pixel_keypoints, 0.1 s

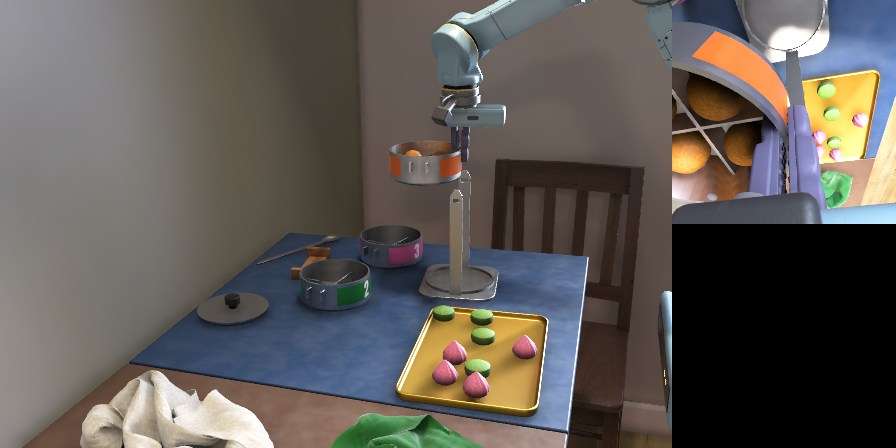R 219 -124 1320, 4 95 31, 96 5 -26, 3. Camera 566, -4 -95 -32

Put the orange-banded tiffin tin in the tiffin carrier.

R628289499622390499632390500
